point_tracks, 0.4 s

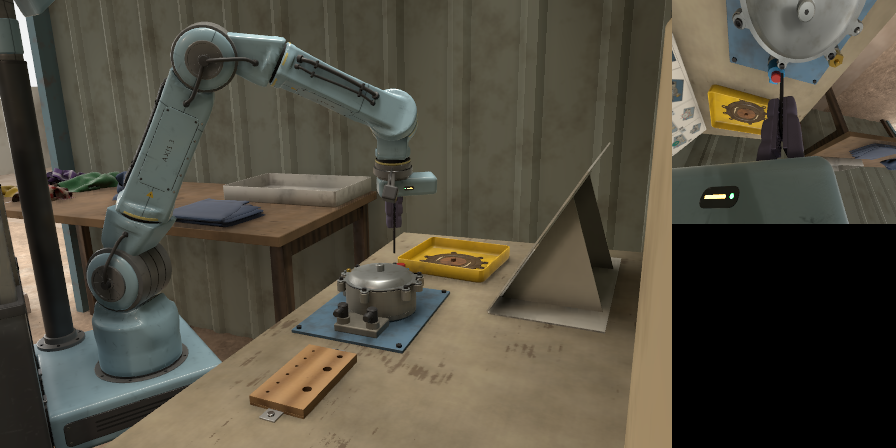R 107 -6 1010, 4 92 38, -100 7 -5, 3. Base. Camera 405, -4 -97 -24
0: (391.9, 157.5, 0.965)
1: (398.1, 219.2, 1.011)
2: (386.0, 220.0, 1.009)
base: (0.000, 0.000, 0.000)

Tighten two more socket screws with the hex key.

0: (394.6, 162.1, 0.970)
1: (398.4, 222.9, 1.018)
2: (388.2, 223.9, 1.015)
